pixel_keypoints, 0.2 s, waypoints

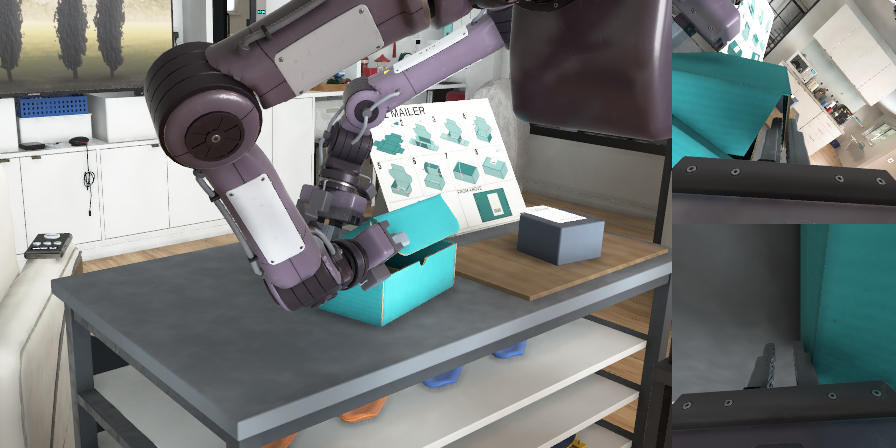R -34 61 1291, -27 96 -7, 80 18 -56, 20. L 93 28 1150, 60 -19 78, 61 -51 -60, 5. Base. Camera 462, 2 -96 -27

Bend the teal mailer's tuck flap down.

R499452499475551494485555503 L513554501566518499552534503 B500500500
